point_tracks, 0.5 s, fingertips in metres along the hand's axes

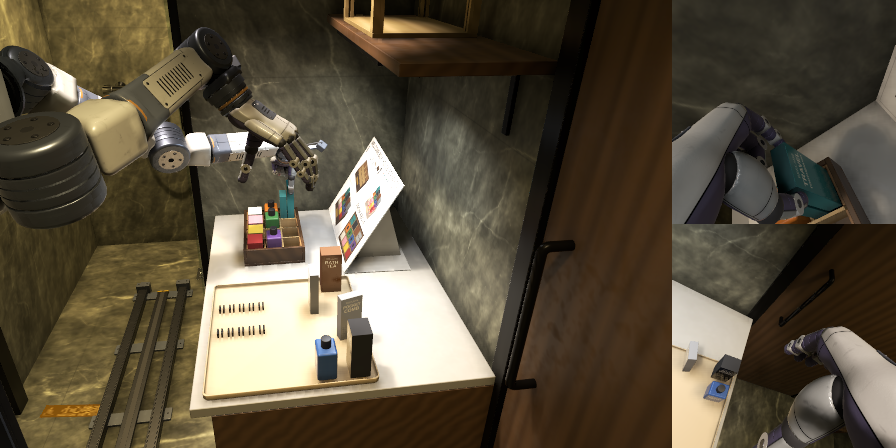R -101 -79 846, -1 88 47, 100 5 -6, 96, tips 15 -12 123, 21 106 124, 4 106 125, -13 107 122, -28 104 102. L -145 -123 1559, -3 83 55, 16 55 -82, 31, tips 15 -15 125, 15 -78 126, 6 -45 63, -10 -43 56, -22 -41 51. Base. Camera 772, 1 -88 -47
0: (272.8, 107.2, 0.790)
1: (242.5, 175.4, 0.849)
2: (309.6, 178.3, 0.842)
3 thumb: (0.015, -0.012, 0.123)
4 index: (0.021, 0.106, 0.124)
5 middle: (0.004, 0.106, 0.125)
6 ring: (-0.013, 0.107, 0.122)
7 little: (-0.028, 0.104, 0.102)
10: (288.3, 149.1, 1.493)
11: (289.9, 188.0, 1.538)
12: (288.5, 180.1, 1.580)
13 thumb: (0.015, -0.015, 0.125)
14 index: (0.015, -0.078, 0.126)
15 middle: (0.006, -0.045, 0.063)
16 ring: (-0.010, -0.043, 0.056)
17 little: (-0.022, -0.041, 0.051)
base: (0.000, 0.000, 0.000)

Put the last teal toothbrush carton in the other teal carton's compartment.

0: (272.7, 107.1, 0.790)
1: (242.4, 175.3, 0.849)
2: (309.5, 178.2, 0.842)
10: (288.5, 153.5, 1.498)
11: (289.8, 190.9, 1.550)
12: (288.8, 185.2, 1.580)
13 thumb: (0.015, -0.027, 0.123)
14 index: (0.016, -0.066, 0.124)
17 little: (-0.021, -0.041, 0.052)
